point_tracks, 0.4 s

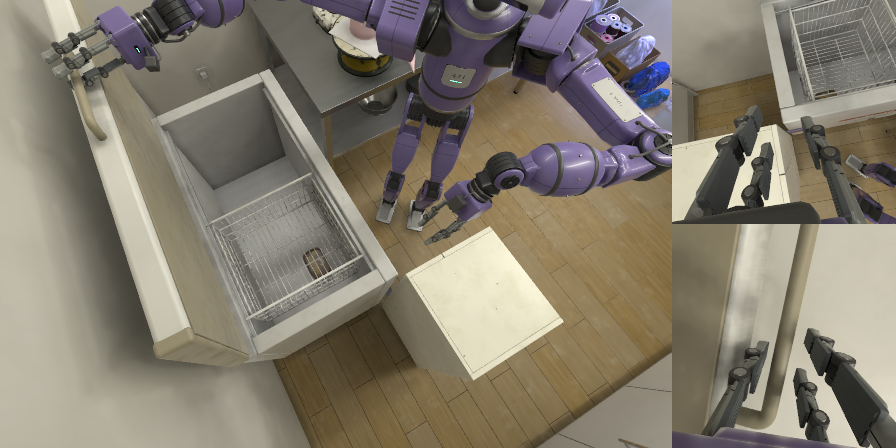R -548 -313 681, -76 62 -21, -3 -36 -93, 40. L 266 15 927, -50 55 67, -48 -82 32, 45. Camera 2006, -3 -36 -93
0: (121.2, 41.7, 0.706)
1: (80.0, 81.9, 0.709)
2: (57.3, 59.0, 0.653)
10: (462.1, 202.8, 0.847)
11: (423.3, 218.9, 0.937)
12: (436.5, 237.9, 0.916)

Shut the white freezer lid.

0: (121.1, 41.8, 0.706)
1: (73.1, 75.1, 0.690)
2: (65.0, 67.0, 0.671)
10: (462.1, 202.9, 0.846)
11: (423.4, 218.9, 0.937)
12: (436.5, 237.9, 0.916)
